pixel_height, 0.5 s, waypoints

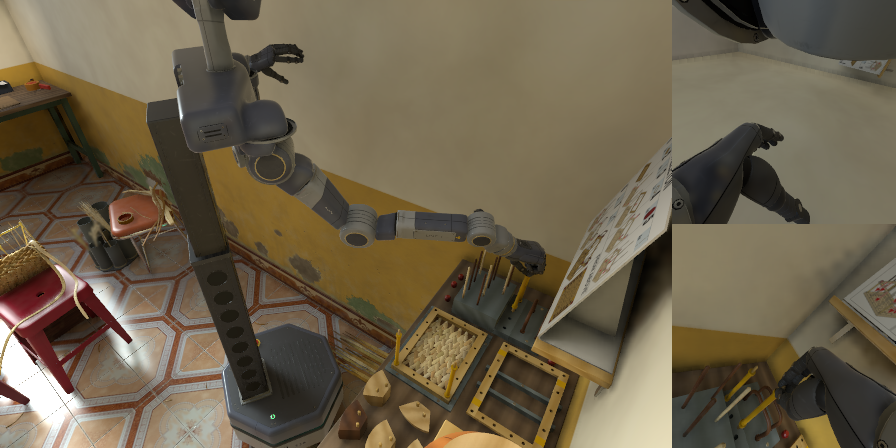R 486 773 751, 25 97 1, 97 -25 6, 0, tips 17 45 121, 16 62 127, 5 51 122, -10 40 66, -21 39 60. L -163 379 1324, 84 45 29, -53 73 42, 96, tips 15 12 123, 21 -106 124, 4 -106 125, -13 -107 122, -28 -104 102. Base. Camera 980, -3 62 79, 100 5 0

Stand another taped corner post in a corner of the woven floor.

R506290215501500500501t500502499i499499499m500499500r500500500l500500500 L291069601 B500500500
